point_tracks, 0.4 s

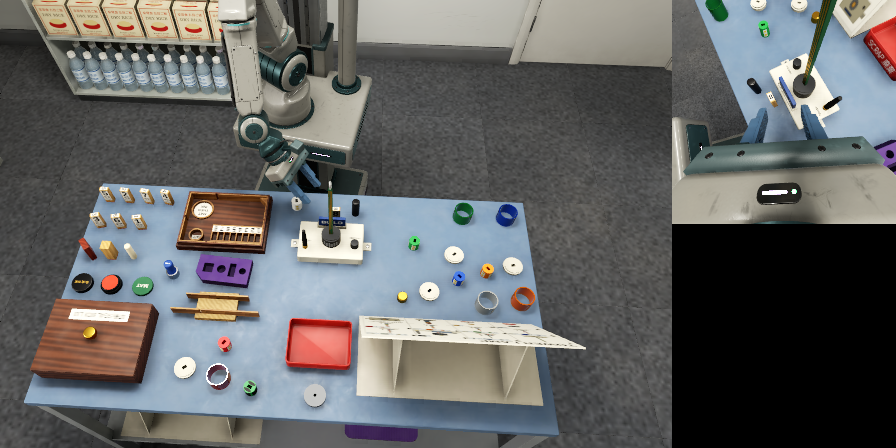R -65 -83 1346, 56 65 52, -43 76 -48, 48. Base. Camera 1234, 0 -54 -84
0: (280.2, 156.1, 1.283)
1: (315.2, 180.2, 1.363)
2: (303.1, 199.9, 1.330)
base: (0.000, 0.000, 0.000)

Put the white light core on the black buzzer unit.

0: (268.1, 166.1, 1.329)
1: (301.4, 181.1, 1.422)
2: (297.3, 201.9, 1.387)
